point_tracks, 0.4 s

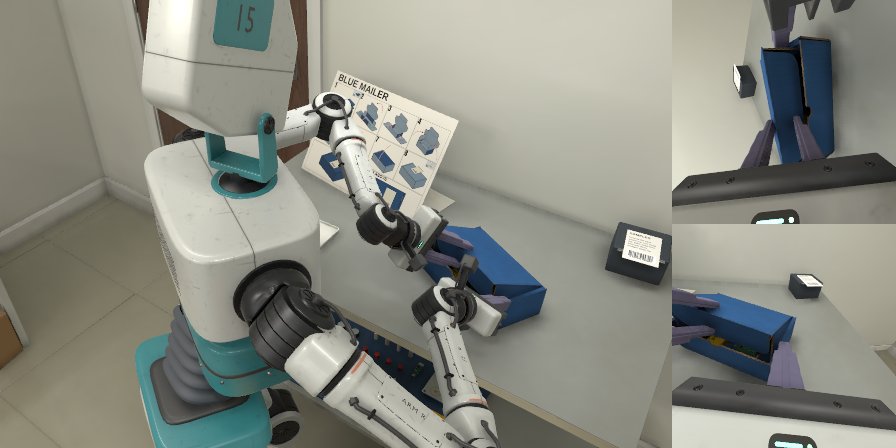R 336 161 1202, 66 7 75, 64 47 -61, 0. L 268 64 1285, 74 24 63, -52 79 31, 37. Base. Camera 951, 1 -79 -61
0: (472.8, 304.5, 1.112)
1: (497.5, 299.9, 1.208)
2: (505.5, 305.3, 1.196)
10: (423.1, 240.1, 1.210)
11: (451.5, 262.8, 1.294)
12: (466.9, 242.4, 1.276)
base: (0.000, 0.000, 0.000)

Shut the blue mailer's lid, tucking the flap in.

0: (472.0, 307.1, 1.116)
1: (495.9, 303.5, 1.213)
2: (503.9, 309.0, 1.201)
10: (425.6, 237.9, 1.209)
11: (451.2, 263.1, 1.294)
12: (467.5, 243.4, 1.279)
